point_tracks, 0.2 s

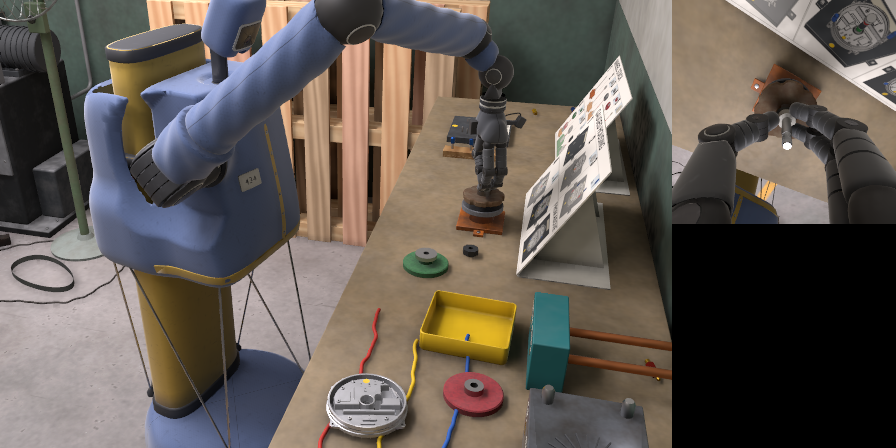R 358 -105 1699, 1 88 47, 16 46 -87, 12, tips 0 -18 175, 15 16 177, -15 18 178. Base. Camera 820, -1 -88 -47
0: (488.9, 132.0, 1.643)
1: (481.8, 176.4, 1.713)
2: (486.5, 181.9, 1.685)
3: (0.000, -0.018, 0.175)
4: (0.015, 0.016, 0.177)
5: (-0.015, 0.018, 0.178)
base: (0.000, 0.000, 0.000)

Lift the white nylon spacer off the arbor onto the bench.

0: (489.5, 127.6, 1.637)
1: (483.3, 173.3, 1.703)
2: (486.2, 176.7, 1.685)
3: (0.000, -0.013, 0.173)
4: (0.015, 0.014, 0.176)
5: (-0.015, 0.013, 0.175)
